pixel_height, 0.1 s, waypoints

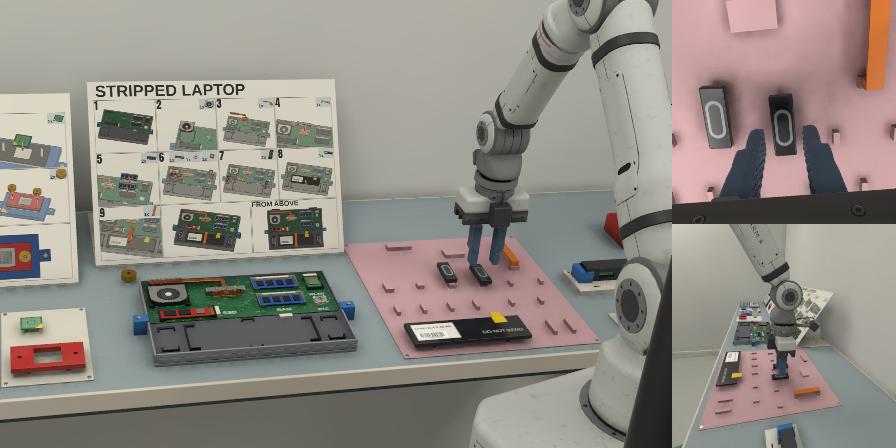R 320 876 1634, 0 100 0, 97 0 26, 28. Base. Camera 923, 4 46 89, 100 -8 0

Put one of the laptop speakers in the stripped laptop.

R481267024500499501500 B500500500
